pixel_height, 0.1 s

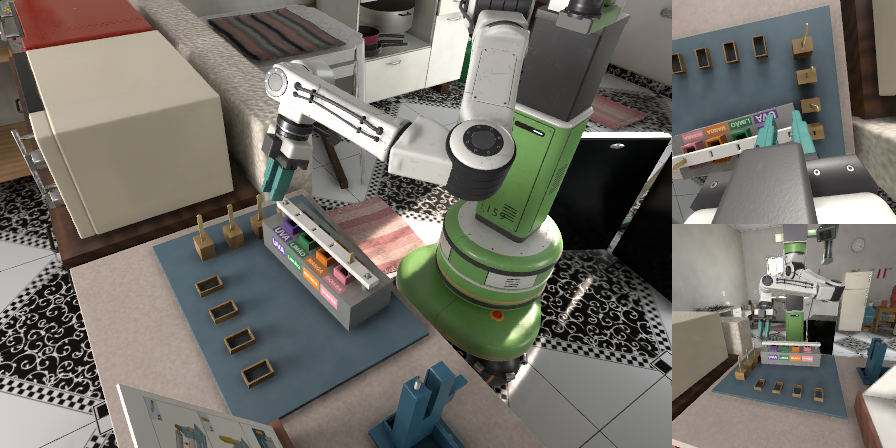R -109 563 738, -32 92 -21, -55 1 84, 24. Base. Camera 724, 2 66 75, 100 -3 0

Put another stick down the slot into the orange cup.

R261184155500502501500 B500500500
